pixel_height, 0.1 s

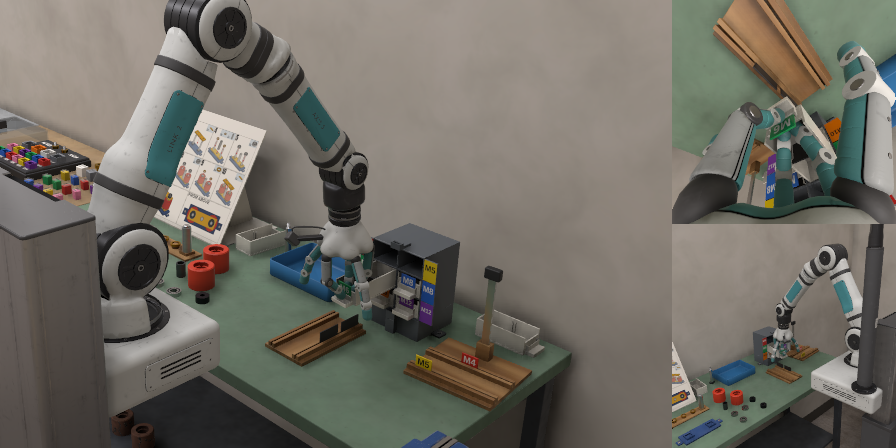R 51 744 1462, 7 100 6, 75 -9 66, 4, tips 0 -12 145, 89 -29 145, 5 7 148, -5 7 148, -88 -29 145. Base. Camera 852, 2 38 92, 100 -4 0

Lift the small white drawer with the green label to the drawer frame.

R347288110498497502510t500525482m487479482r512480484l500500500 B500500500
